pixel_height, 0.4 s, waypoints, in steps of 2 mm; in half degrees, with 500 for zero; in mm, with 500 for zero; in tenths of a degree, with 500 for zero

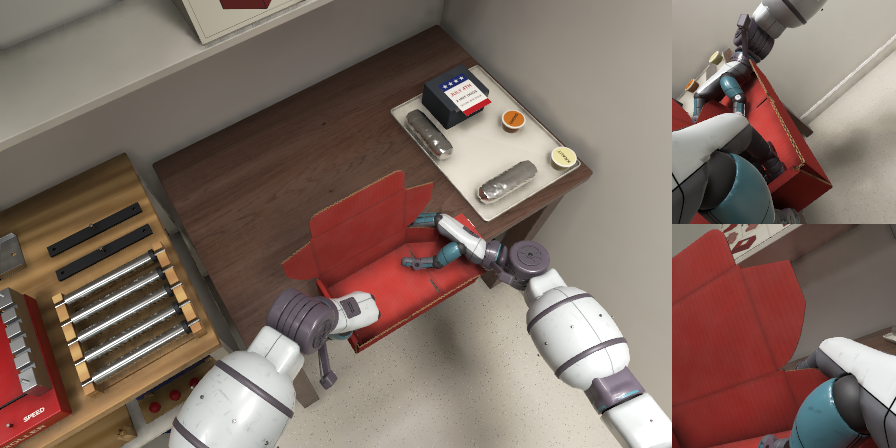R 106 986 445, -89 42 -15, -32 -38 87, 36, tips 31 34 151, 29 92 155, 6 89 154. L -27 974 271, -20 98 7, -85 -14 -51, 16, tips 22 -42 152, 30 -79 154, 6 -78 153. Base. Camera 1754, -4 89 46, 100 5 0

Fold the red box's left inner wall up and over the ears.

R404251381500500499511t490490502i500498500m500499500 L345325390500500500484t502478493i500515496m500506498 B500500500
